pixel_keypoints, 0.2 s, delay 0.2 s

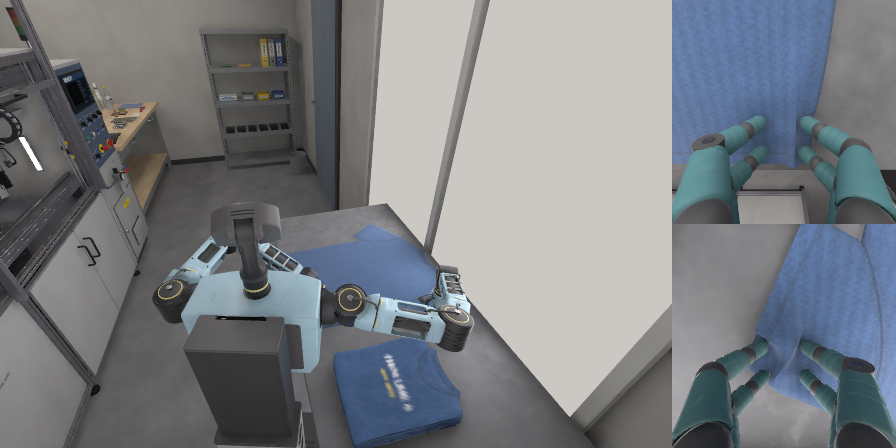R 392 362 1211, -1 83 56, -27 -54 80, 32, tips 19 -24 131, 19 25 131, -19 25 131, -19 -24 131. L -106 376 1186, -1 83 56, 27 54 -80, 34, tips 19 24 131, 19 -26 131, -19 -26 131, -19 25 131. Base. Camera 1810, 1 -83 -56

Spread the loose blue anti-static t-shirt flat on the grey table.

R602602505599640510594629500t500506500i500492500m500492500r500508500 L470610506472648511470636501t500492500i500507500m500508500r500492500 B500500500
